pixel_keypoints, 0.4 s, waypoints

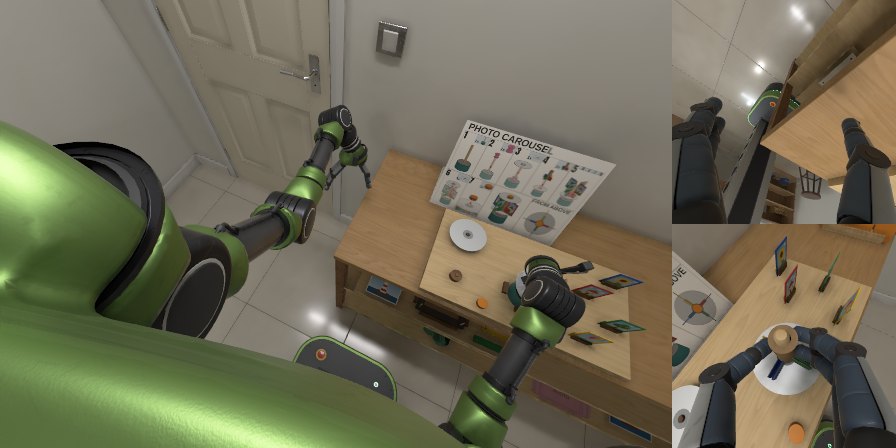R 562 146 714, 71 26 65, 13 86 -49, 20, tips 0 -20 145, 12 17 147, -12 18 147. L 42 -136 960, -12 71 70, 98 -2 18, 126, tips 0 75 145, 12 -74 147, -12 -74 147. Base. Camera 870, 0 -49 -87

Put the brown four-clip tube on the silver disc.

R705574503710570505720597500t500497500i500503500m500503500 L516394500 B500500500
